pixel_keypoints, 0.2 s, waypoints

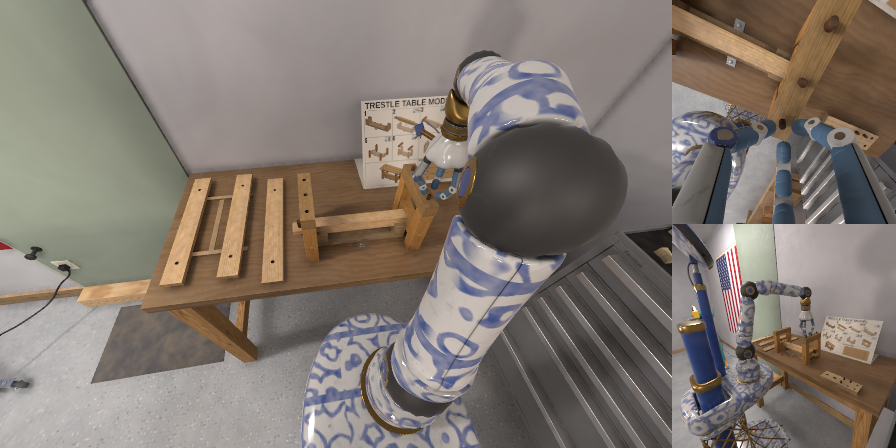R 239 -85 602, 1 63 78, 100 -3 1, 22, tips 0 -19 146, 16 9 147, -17 9 147. Base. Camera 642, 0 -63 -77

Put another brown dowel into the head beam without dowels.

R630374480599440484619440482t500500500i500500500m500500500 B500500500
